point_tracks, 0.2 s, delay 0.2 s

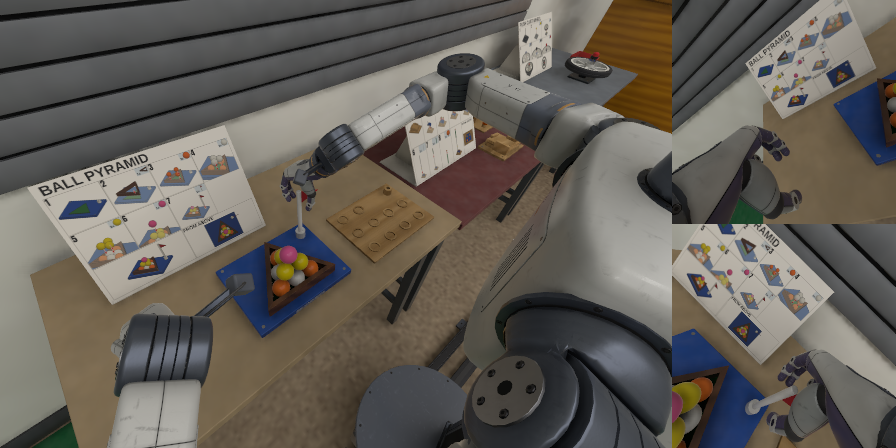R -93 -59 783, -6 69 72, -79 -48 38, 45, tips 15 17 124, 24 76 125, 6 76 125, -10 40 66, -22 39 59. L -245 193 480, -6 67 74, 80 48 -37, 50, tips 15 -14 124, 23 -79 125, 6 -79 125, -10 -40 66, -21 -39 60. Base. Camera 691, 6 -67 -74
0: (297.1, 160.5, 0.696)
1: (308.0, 205.5, 0.770)
2: (289.1, 194.1, 0.795)
3: (0.015, 0.017, 0.124)
4: (0.024, 0.076, 0.125)
5: (0.006, 0.076, 0.125)
6: (-0.010, 0.040, 0.066)
7: (-0.022, 0.039, 0.059)
10: (148.4, 311.6, 0.391)
11: (192.4, 360.9, 0.467)
12: (165.4, 332.9, 0.493)
13: (0.015, -0.014, 0.124)
14: (0.023, -0.079, 0.125)
15: (0.006, -0.079, 0.125)
16: (-0.010, -0.040, 0.066)
17: (-0.021, -0.039, 0.060)
base: (0.000, 0.000, 0.000)

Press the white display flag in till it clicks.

0: (300.9, 138.6, 0.649)
1: (312.0, 188.7, 0.724)
2: (291.8, 177.2, 0.749)
5: (0.006, 0.077, 0.125)
7: (-0.021, 0.039, 0.059)
10: (148.5, 311.7, 0.391)
11: (192.6, 361.1, 0.467)
12: (165.4, 332.9, 0.493)
13: (0.016, -0.013, 0.124)
14: (0.023, -0.079, 0.126)
